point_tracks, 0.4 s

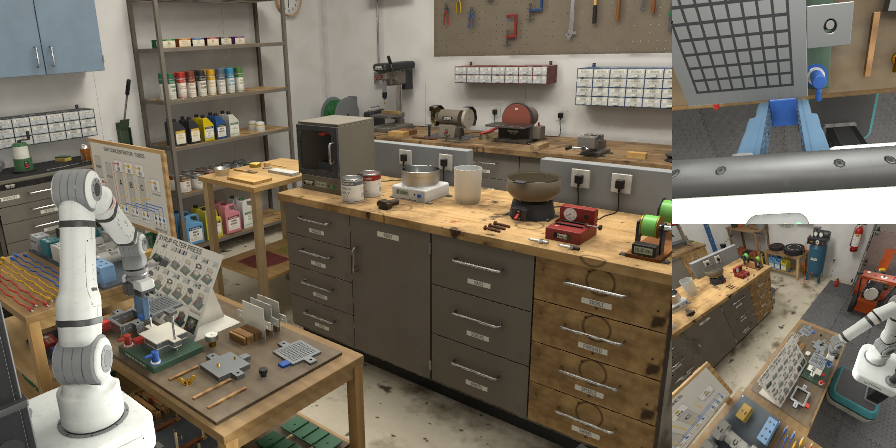R -588 274 1864, 5 96 29, 72 17 -68, 25. Base. Camera 954, -5 -96 -29
0: (136.5, 276.2, 1.830)
1: (138.5, 310.9, 1.880)
2: (146.0, 314.9, 1.849)
base: (0.000, 0.000, 0.000)

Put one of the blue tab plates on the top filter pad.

0: (136.8, 279.7, 1.831)
1: (141.1, 315.1, 1.874)
2: (144.4, 316.9, 1.861)
